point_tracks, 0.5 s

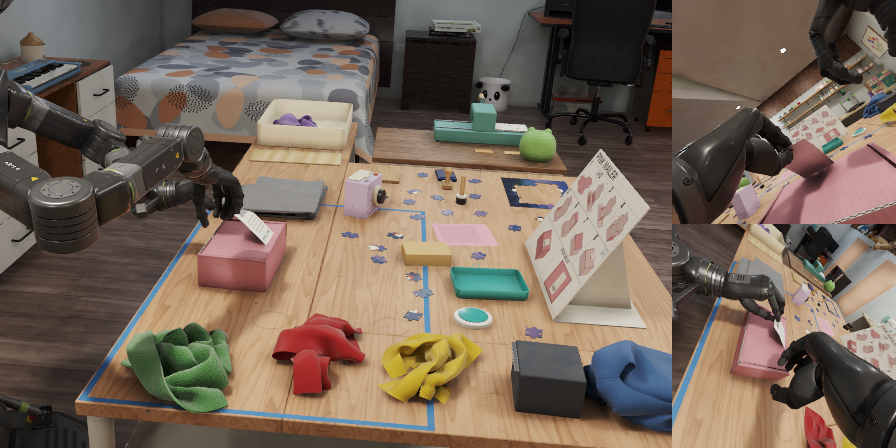R -253 -16 1647, -1 90 43, 47 -38 80, 31, tips 15 23 124, 21 68 125, 4 69 125, -13 70 121, -27 75 110. L -227 -42 1810, 86 50 11, -50 79 36, 0, tips 15 -39 123, 21 -50 125, 4 -51 125, -12 -46 121, -27 -49 109. Base. Camera 1523, 4 -93 -37
0: (208.0, 160.5, 1.595)
1: (204.1, 219.9, 1.627)
2: (218.7, 210.7, 1.667)
3: (0.015, 0.023, 0.124)
4: (0.021, 0.068, 0.125)
5: (0.004, 0.069, 0.125)
6: (-0.013, 0.070, 0.121)
7: (-0.027, 0.075, 0.110)
10: (187.7, 177.3, 1.796)
11: (232.4, 207.8, 1.813)
12: (236.5, 200.7, 1.806)
13: (0.015, -0.039, 0.123)
14: (0.021, -0.050, 0.125)
15: (0.004, -0.051, 0.125)
16: (-0.012, -0.046, 0.121)
17: (-0.027, -0.049, 0.109)
base: (0.000, 0.000, 0.000)

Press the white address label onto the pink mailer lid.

0: (235.4, 158.4, 1.646)
1: (232.6, 216.3, 1.670)
2: (237.7, 211.1, 1.703)
3: (0.015, 0.030, 0.124)
4: (0.021, 0.058, 0.125)
5: (0.004, 0.059, 0.125)
6: (-0.013, 0.062, 0.121)
7: (-0.027, 0.067, 0.110)
10: (179.2, 194.1, 1.814)
11: (223.5, 224.2, 1.831)
12: (227.5, 217.3, 1.823)
13: (0.015, -0.047, 0.121)
14: (0.020, -0.045, 0.123)
15: (0.005, -0.048, 0.125)
16: (-0.012, -0.047, 0.121)
17: (-0.028, -0.048, 0.109)
